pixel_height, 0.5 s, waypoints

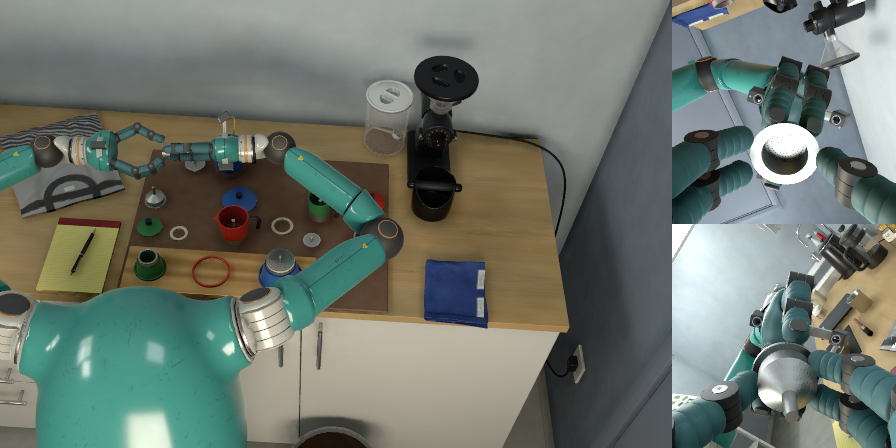R -300 1274 1214, -100 1 -6, -3 78 62, 26, tips 0 -22 145, 12 22 147, -12 21 147. L -331 1276 1213, 100 0 5, -4 -40 91, 37, tips 0 28 145, 12 -26 146, -12 -26 146. Base. Camera 1551, 3 78 63, 100 -4 0

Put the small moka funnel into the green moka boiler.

R170149277500500500485t500512496i500489497m500490496 L157150276500500500490t500493498i500504499m500504499 B500500500
